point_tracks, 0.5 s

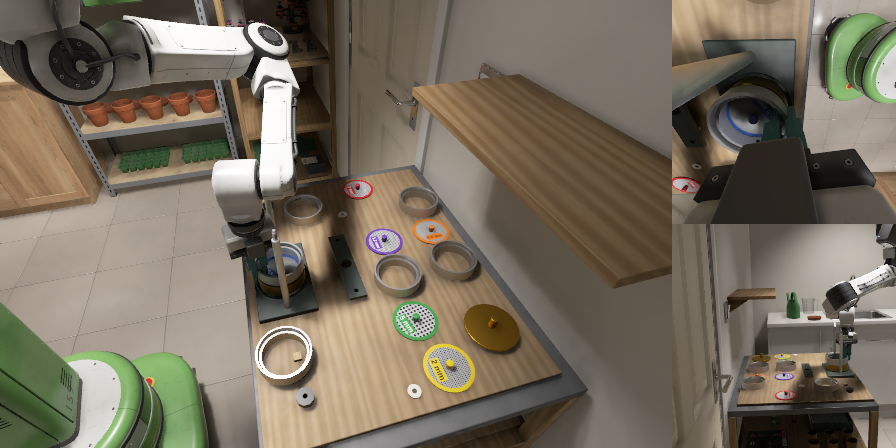R -164 94 762, 2 74 68, -91 29 -29, 11. Base. Camera 658, -2 -74 -67
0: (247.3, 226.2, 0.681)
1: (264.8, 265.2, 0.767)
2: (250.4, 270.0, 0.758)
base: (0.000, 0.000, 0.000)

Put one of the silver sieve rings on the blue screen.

0: (247.9, 227.9, 0.685)
1: (269.5, 265.2, 0.773)
2: (246.5, 273.0, 0.758)
